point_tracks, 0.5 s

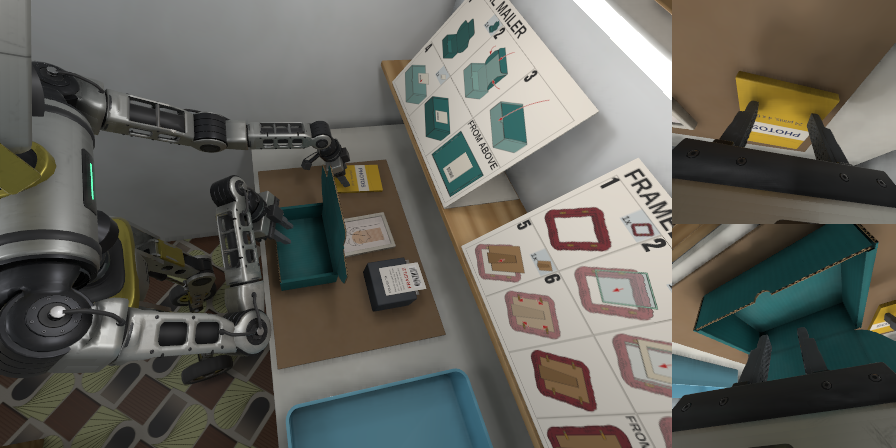R -131 24 818, 46 44 77, 5 -88 48, 34. L 29 -165 1039, 35 40 85, -11 -88 46, 63. Base. Camera 865, 10 -47 -88
0: (255.9, 210.7, 0.726)
1: (284.5, 241.3, 0.805)
2: (287.0, 223.1, 0.831)
10: (330.6, 152.9, 0.937)
11: (342.1, 164.2, 1.058)
12: (345.2, 184.1, 1.020)
base: (0.000, 0.000, 0.000)

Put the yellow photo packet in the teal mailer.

0: (256.2, 210.3, 0.727)
1: (284.7, 241.0, 0.806)
2: (287.2, 222.8, 0.832)
10: (320.2, 153.6, 0.945)
11: (318.6, 167.2, 1.070)
12: (324.4, 186.6, 1.033)
base: (0.000, 0.000, 0.001)
